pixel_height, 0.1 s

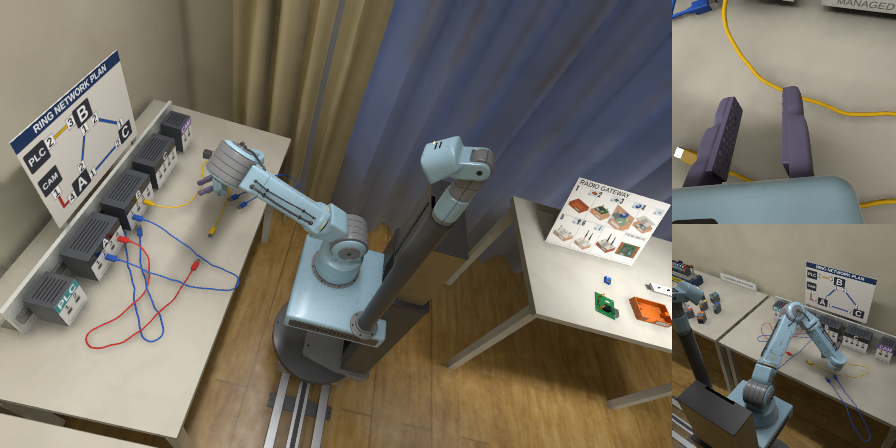R -244 1007 891, -83 53 -20, -25 -1 97, 34. Base. Camera 1105, 18 77 61, 97 -22 0

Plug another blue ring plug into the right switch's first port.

R215180090501483499500 B500500500
